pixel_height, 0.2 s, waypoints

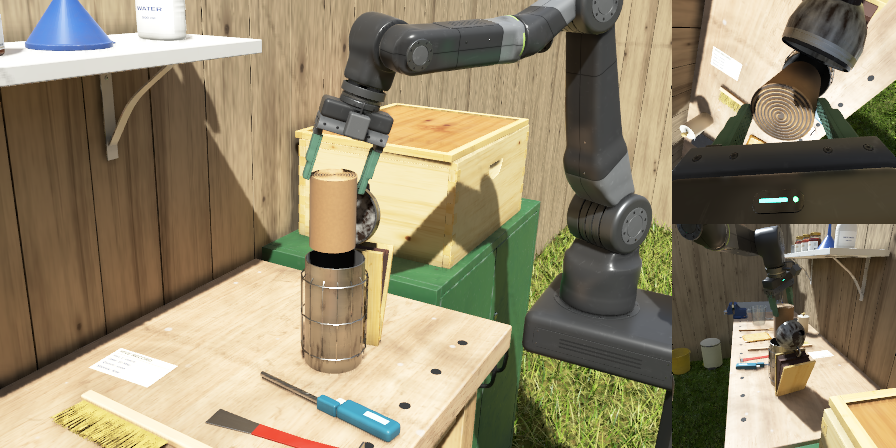R 4 305 1094, -29 96 -3, 95 29 11, 80. Camera 611, 1 33 94, 100 -2 0

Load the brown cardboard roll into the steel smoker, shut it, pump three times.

R335179303500500500497
